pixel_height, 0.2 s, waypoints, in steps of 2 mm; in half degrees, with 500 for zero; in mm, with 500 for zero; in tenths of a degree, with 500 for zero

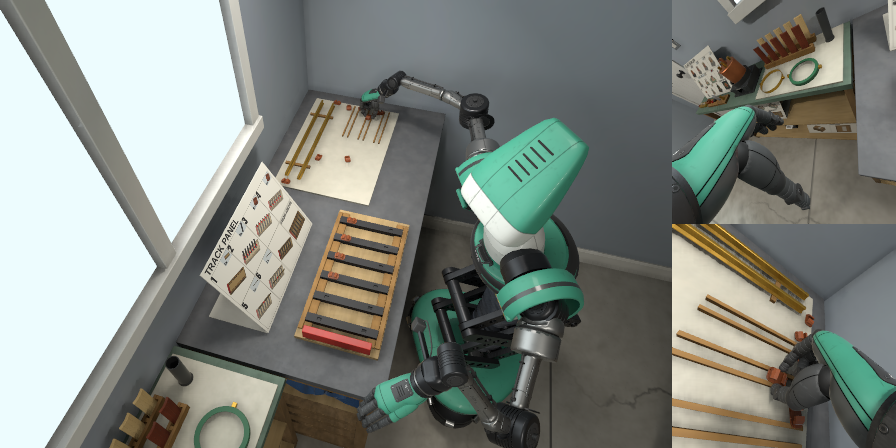R 136 1217 1490, 3 100 1, -89 2 46, 9, tips 15 30 125, 15 65 126, 6 43 74, -10 40 66, -21 39 59. L 110 1020 278, -1 100 1, 95 1 30, 96, tips 15 12 123, 21 -106 124, 4 -106 125, -13 -107 122, -28 -104 102. Base. Camera 2046, 0 80 60, 100 0 0

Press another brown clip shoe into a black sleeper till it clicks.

R368114415500500500491t500505499i500495499m500500499r500500500l500500499 L386402513 B500500500
